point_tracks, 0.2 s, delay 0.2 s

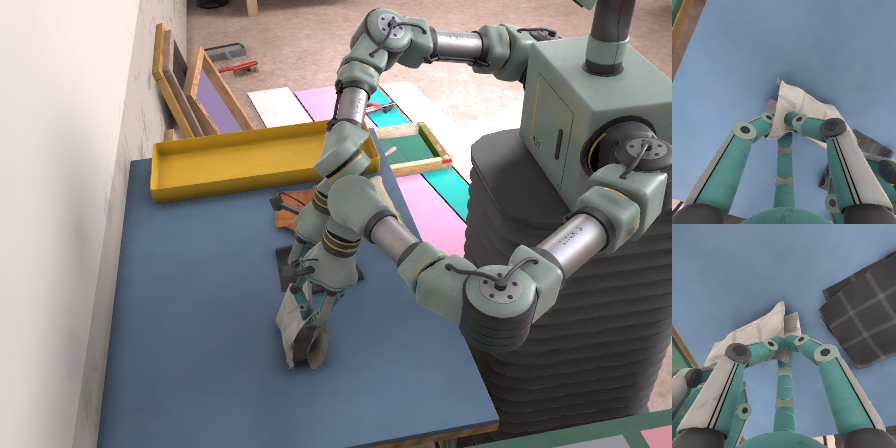R -57 91 1253, -29 81 51, 72 -16 67, 2, tips 0 -7 146, 7 4 147, -9 7 146. L -40 159 1171, -29 81 50, -90 -41 14, 2, tips 0 9 146, 3 -4 147, -12 -5 144. Base. Camera 961, -5 -78 -62
0: (322.0, 219.4, 1.192)
1: (299.5, 273.7, 1.246)
2: (308.4, 271.2, 1.260)
3: (0.000, -0.007, 0.146)
4: (0.007, 0.004, 0.147)
5: (-0.009, 0.007, 0.146)
10: (332.2, 260.4, 1.111)
11: (306.0, 312.4, 1.173)
12: (317.7, 317.9, 1.170)
13: (0.000, 0.009, 0.146)
14: (0.003, -0.004, 0.147)
15: (-0.012, -0.005, 0.144)
base: (0.000, 0.000, 0.000)

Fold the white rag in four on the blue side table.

0: (343.9, 219.3, 1.200)
1: (317.9, 273.5, 1.251)
2: (329.9, 270.1, 1.271)
3: (0.000, 0.009, 0.136)
4: (-0.016, -0.009, 0.131)
5: (0.011, -0.006, 0.132)
10: (354.9, 260.4, 1.119)
11: (326.7, 311.7, 1.180)
12: (338.9, 317.6, 1.177)
13: (0.000, -0.004, 0.138)
14: (-0.016, 0.010, 0.131)
15: (0.005, 0.002, 0.135)
